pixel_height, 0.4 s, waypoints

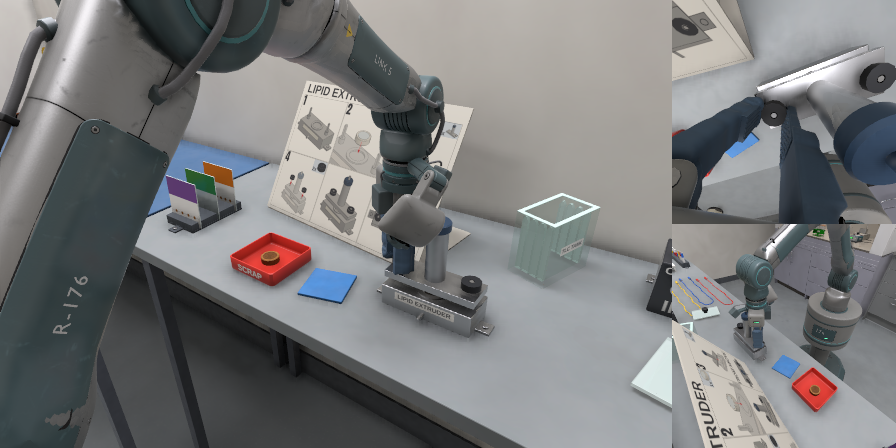R 88 400 603, 0 100 -2, 27 -2 -96, 27. Camera 473, -2 47 88, 100 4 0

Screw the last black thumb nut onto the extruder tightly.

R396258075502568499491
